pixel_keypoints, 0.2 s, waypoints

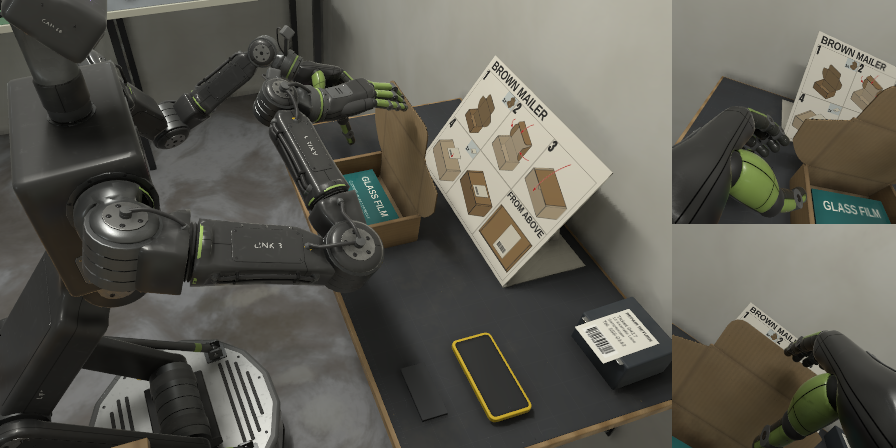R 71 -201 1084, 51 40 76, 75 -64 -17, 96, tips 15 -11 123, 21 104 125, 4 105 125, -13 105 122, -28 103 103. L 20 -270 1292, 49 87 -11, -81 40 -42, 52, tips 15 -13 125, 21 -80 125, 4 -80 126, -13 -81 122, -27 -83 109. Base. Camera 897, 0 -70 -71

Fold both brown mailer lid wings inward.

R523283504533366504578302499t500500500i500500500m500500500r500500500l500500500 L483258500494331499521315501t500500499i500500500m500500500r500500500l500499499
